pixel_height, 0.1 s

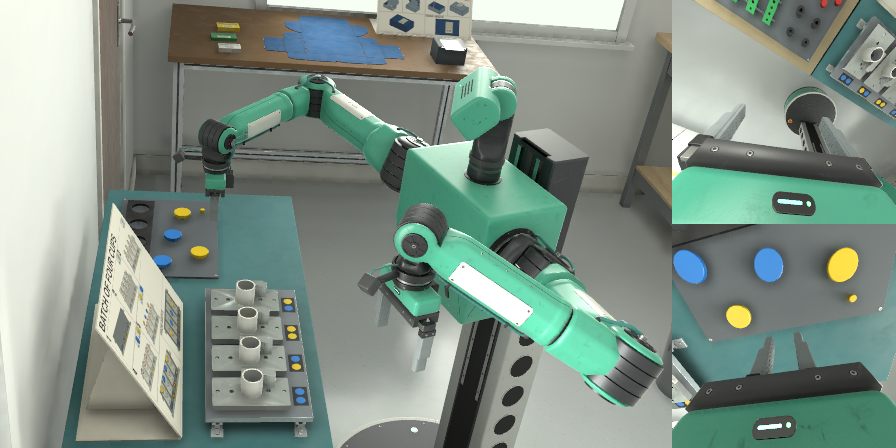R -174 1148 1918, 1 100 -1, -11 1 99, 29. L 208 891 1139, 0 100 0, -45 0 89, 110. Camera 1228, 6 51 86, 99 -12 0

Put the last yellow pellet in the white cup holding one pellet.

R208203072501499501500 L399340337
